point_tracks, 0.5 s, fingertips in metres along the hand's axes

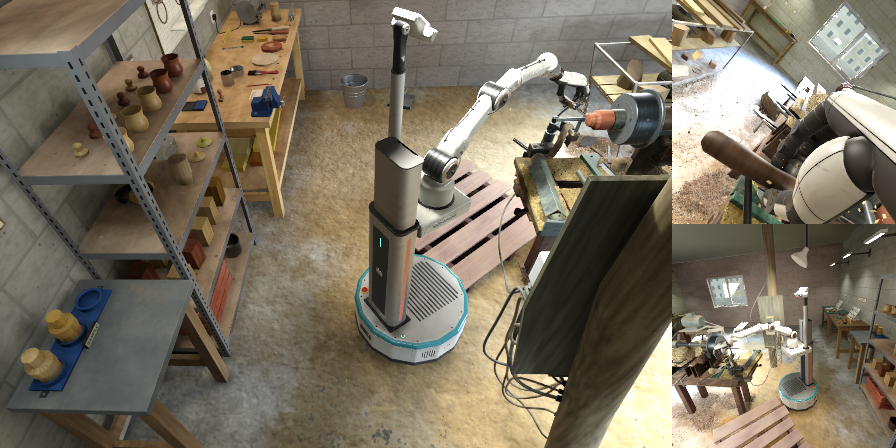R 1165 -607 2036, 34 68 64, 94 -31 -17, 26, tips 21 38 176, 30 86 178, 6 85 178, -18 81 172, -39 83 155. Base. Camera 1387, -5 -69 -72
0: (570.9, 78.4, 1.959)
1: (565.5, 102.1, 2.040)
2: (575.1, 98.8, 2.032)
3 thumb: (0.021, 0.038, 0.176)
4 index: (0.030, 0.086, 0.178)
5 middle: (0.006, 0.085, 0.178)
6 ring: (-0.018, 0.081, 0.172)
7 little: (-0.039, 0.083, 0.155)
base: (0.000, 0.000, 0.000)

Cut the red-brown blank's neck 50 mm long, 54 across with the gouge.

0: (571.7, 78.8, 1.956)
1: (567.8, 102.0, 2.035)
2: (574.2, 99.8, 2.030)
3 thumb: (0.015, 0.066, 0.168)
4 index: (0.029, 0.072, 0.173)
5 middle: (0.006, 0.073, 0.172)
6 ring: (-0.018, 0.080, 0.172)
